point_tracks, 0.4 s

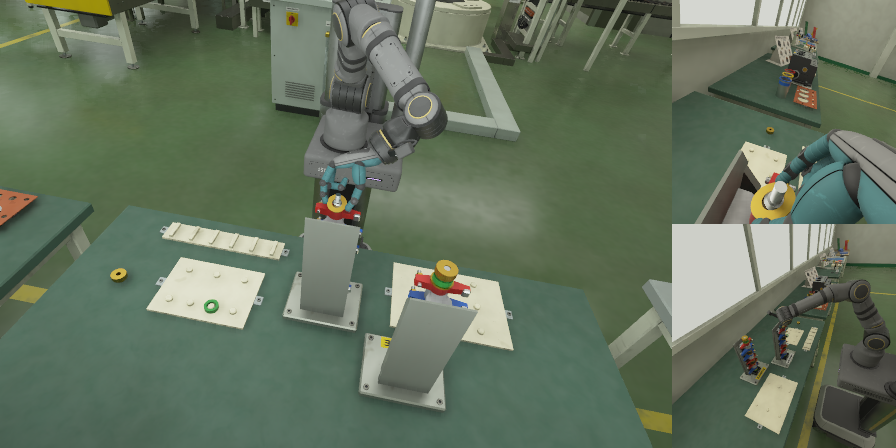R 1 -42 679, -27 93 25, -93 -32 19, 20, tips 13 15 104, 13 60 105, 5 36 58. Base. Camera 721, 10 -74 -66
0: (353.8, 136.9, 0.649)
1: (345.8, 204.0, 0.675)
2: (325.6, 197.3, 0.683)
3: (0.013, 0.015, 0.104)
4: (0.013, 0.060, 0.105)
5: (0.005, 0.036, 0.058)
base: (0.000, 0.000, 0.000)

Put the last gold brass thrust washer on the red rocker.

0: (355.5, 136.2, 0.660)
1: (342.5, 201.5, 0.676)
2: (329.5, 197.2, 0.681)
3: (0.013, 0.019, 0.104)
4: (0.014, 0.057, 0.104)
